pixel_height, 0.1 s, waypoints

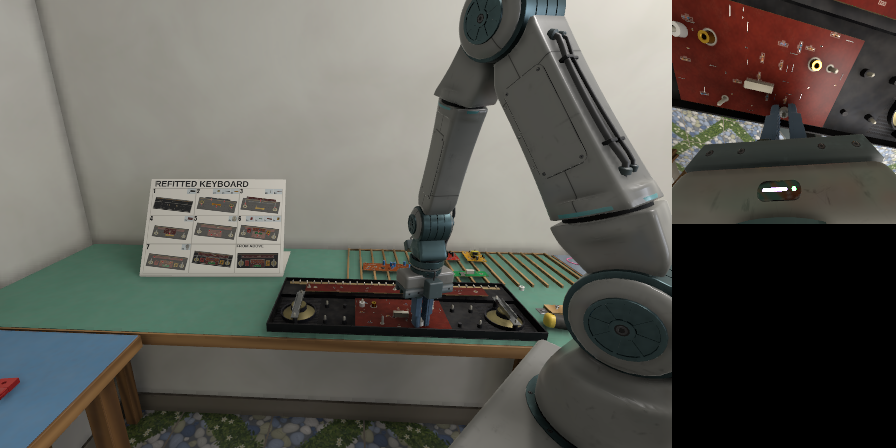R 189 419 619, 0 100 0, 96 0 26, 12. Base. Camera 445, 0 30 95, 100 -1 0

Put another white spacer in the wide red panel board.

R419319025501500500510 B500500499
